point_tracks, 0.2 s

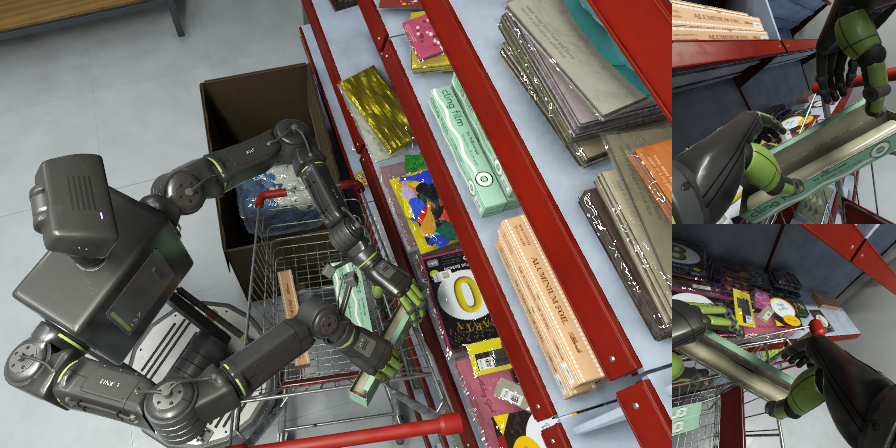R 84 276 1252, 9 38 92, 90 37 -24, 70, tips 15 4 125, 21 89 125, 4 89 125, -12 90 122, -27 92 108. L 145 211 1340, 26 85 46, -75 -12 65, 76, tips 15 -1 124, 21 -92 126, 4 -93 125, -13 -93 122, -27 -93 108. Camera 2256, -2 -46 -89
0: (372.9, 340.9, 1.142)
1: (355.3, 342.9, 1.263)
2: (393.7, 360.8, 1.242)
3: (0.015, 0.004, 0.125)
4: (0.021, 0.089, 0.125)
5: (0.004, 0.089, 0.125)
6: (-0.012, 0.090, 0.122)
7: (-0.027, 0.092, 0.108)
10: (386.3, 272.8, 1.284)
11: (381.3, 310.4, 1.371)
12: (415.5, 319.8, 1.308)
13: (0.015, -0.001, 0.124)
14: (0.021, -0.092, 0.126)
15: (0.004, -0.093, 0.125)
16: (-0.013, -0.093, 0.122)
17: (-0.027, -0.093, 0.108)

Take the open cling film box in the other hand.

0: (373.4, 340.8, 1.145)
1: (355.8, 342.8, 1.266)
2: (394.2, 360.7, 1.245)
4: (0.021, 0.090, 0.126)
5: (0.004, 0.090, 0.125)
7: (-0.027, 0.092, 0.109)
10: (386.5, 272.7, 1.285)
11: (381.5, 310.3, 1.371)
12: (415.7, 319.8, 1.309)
13: (0.015, -0.001, 0.125)
17: (-0.028, -0.094, 0.107)
